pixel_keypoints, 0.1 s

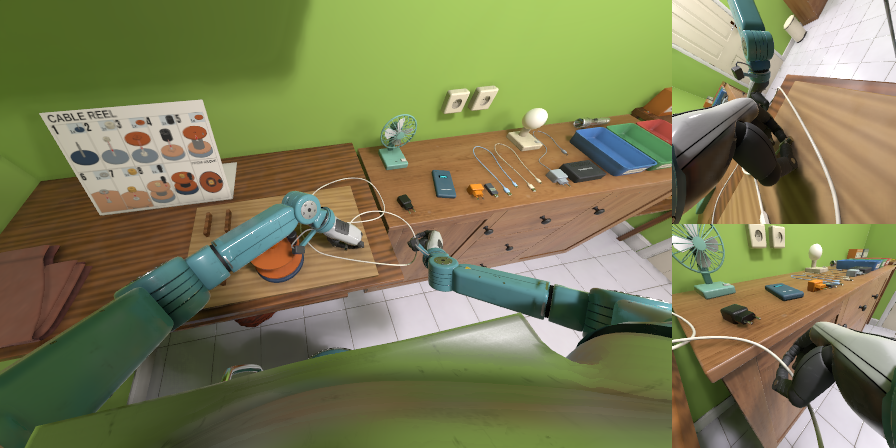R 258 50 755, -40 -2 92, 80 -50 34, 0, tips 18 39 107, 19 52 108, 6 43 74. L 32 67 660, 4 42 91, -99 -8 8, 0, tips 18 -36 105, 19 -55 108, 6 -44 69. Base. Camera 1413, 0 -57 -83

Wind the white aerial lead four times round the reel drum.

R604525500t500501499i500499500m500500500 L510505486t501487494i503513492m500500498
